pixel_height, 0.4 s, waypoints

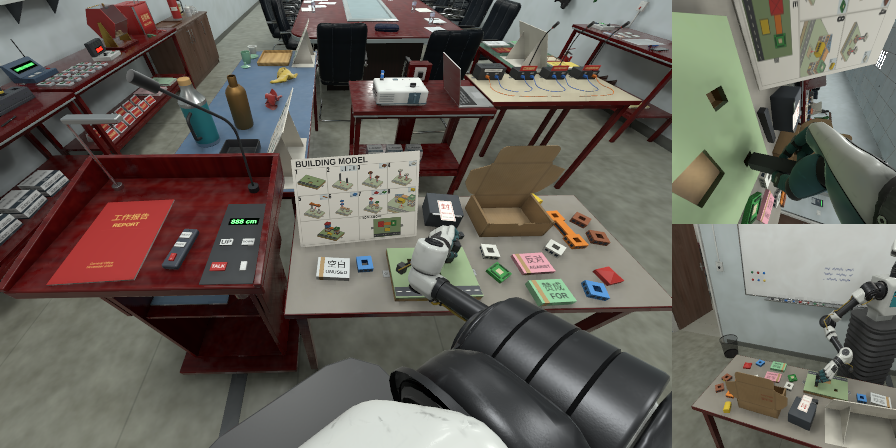R 360 642 466, 76 65 4, -2 -3 100, 6, tips 16 33 124, 16 62 125, 7 45 63, -10 43 55, -22 42 51. Base. Head -31 48. Camera 729, 0 75 67, 100 0 0

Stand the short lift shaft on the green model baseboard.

R450252073501500500494t501516495i501485495m500500500r500500500l500500500 B500500500 E501500
